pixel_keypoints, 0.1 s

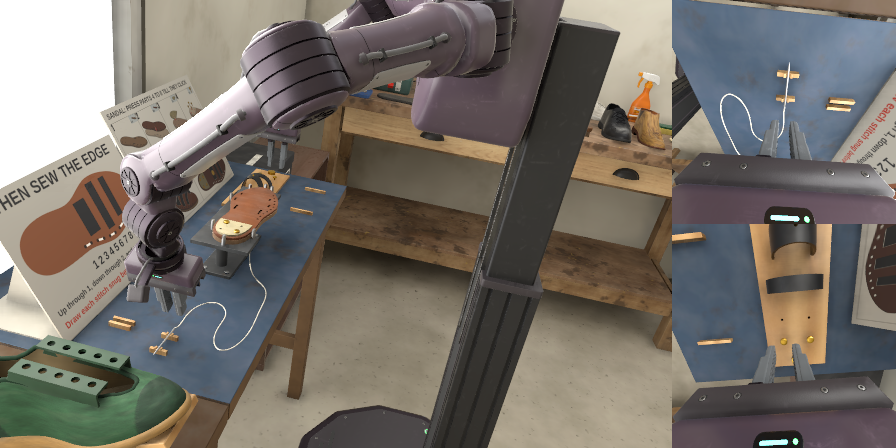R -169 -173 1616, -14 89 44, -97 -21 12, 22. L -273 137 964, -6 69 72, -97 -22 12, 14. Base. Camera 646, 14 -89 -44

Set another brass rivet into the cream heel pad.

R443357505446419505432414505 L328551500 B500500500
